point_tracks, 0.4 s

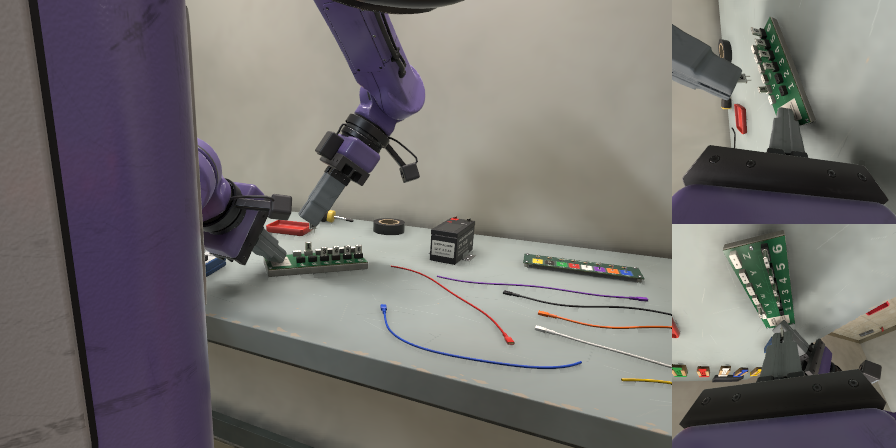R -36 -15 674, -56 83 6, 26 24 -94, 3. L -92 43 680, 39 46 80, -35 87 -34, 0. Camera 236, 1 -97 -25
0: (356.8, 144.5, 0.667)
1: (308.9, 211.4, 0.684)
2: (312.2, 214.8, 0.663)
10: (225.7, 213.1, 0.584)
11: (270.1, 258.3, 0.676)
12: (275.4, 246.2, 0.683)

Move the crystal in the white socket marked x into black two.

0: (356.6, 157.9, 0.675)
1: (309.3, 223.9, 0.691)
2: (312.2, 227.1, 0.672)
10: (228.1, 224.0, 0.591)
11: (270.3, 270.2, 0.681)
12: (275.8, 258.2, 0.689)
